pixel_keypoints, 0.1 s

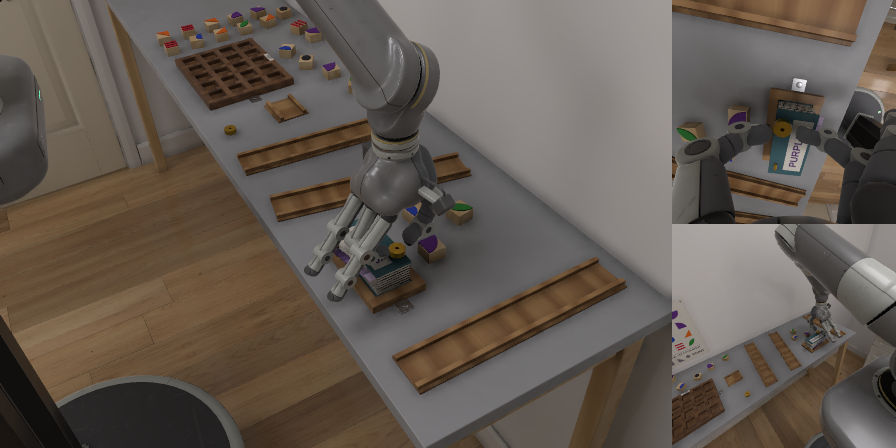R 87 35 945, 7 75 66, -82 41 -39, 29, tips 0 -27 158, 30 125 157, 0 25 160, -30 123 158. Camera 723, -7 -75 -66

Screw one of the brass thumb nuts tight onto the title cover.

R558436499566516507551551491t500500500i500500500m500501500r500502498
